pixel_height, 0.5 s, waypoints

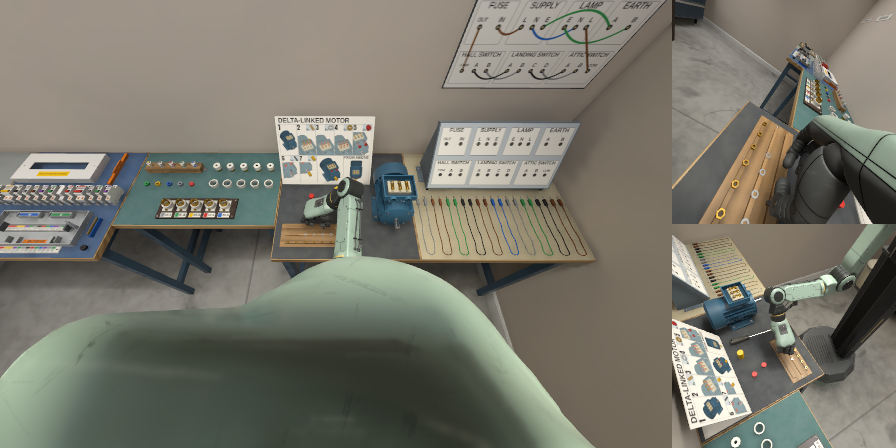R -75 849 462, 1 100 0, -99 1 14, 6, tips 22 38 129, 24 75 131, 8 52 89, -13 48 79. Base. Camera 914, 0 88 48, 100 0 0

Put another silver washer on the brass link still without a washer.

R306232024500485501501t500500500i500500500m500500500r500500500 B500500500
